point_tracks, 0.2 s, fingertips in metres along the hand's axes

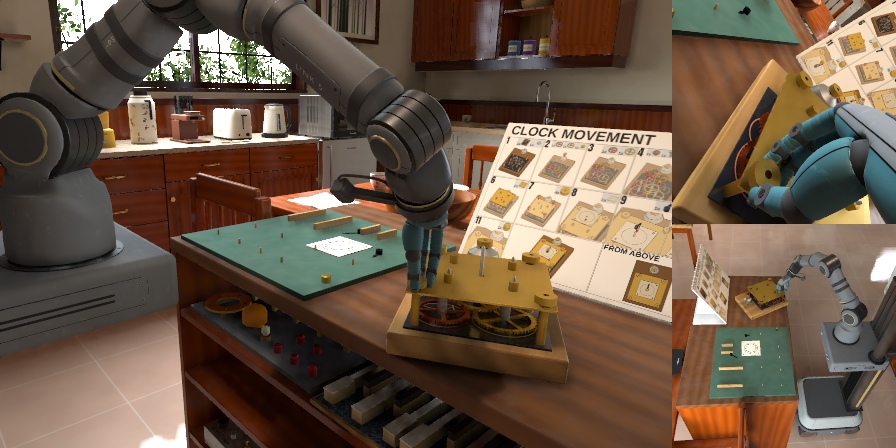R 109 68 619, 1 97 25, 46 -23 86, 13, tips 17 21 104, 21 51 106, 6 43 104. Base. Camera 323, 1 -97 -26
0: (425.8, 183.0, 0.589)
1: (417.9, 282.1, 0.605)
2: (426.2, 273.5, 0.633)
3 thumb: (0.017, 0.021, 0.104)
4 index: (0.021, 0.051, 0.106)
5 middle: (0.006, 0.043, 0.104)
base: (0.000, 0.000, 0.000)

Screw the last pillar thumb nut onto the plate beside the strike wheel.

0: (424.0, 182.6, 0.591)
1: (415.4, 281.7, 0.606)
2: (424.6, 272.6, 0.637)
3 thumb: (0.016, 0.019, 0.104)
4 index: (0.022, 0.052, 0.106)
5 middle: (0.007, 0.046, 0.104)
